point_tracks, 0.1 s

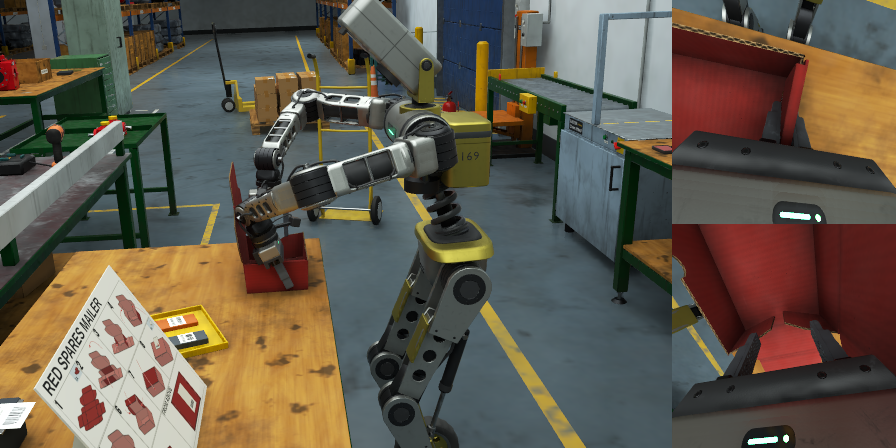R -180 23 1977, 3 95 30, -99 6 -9, 70. L -121 147 1797, 41 86 32, 8 31 -95, 10. Base. Camera 1514, -3 -95 -31
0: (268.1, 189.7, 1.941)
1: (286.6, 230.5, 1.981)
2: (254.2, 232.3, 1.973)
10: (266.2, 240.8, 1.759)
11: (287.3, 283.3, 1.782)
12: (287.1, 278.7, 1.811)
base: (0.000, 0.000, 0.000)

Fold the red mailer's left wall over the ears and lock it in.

0: (267.9, 193.6, 1.947)
1: (287.2, 233.9, 1.988)
2: (254.2, 236.1, 1.980)
10: (266.8, 249.4, 1.764)
11: (290.2, 290.2, 1.789)
12: (290.1, 286.0, 1.814)
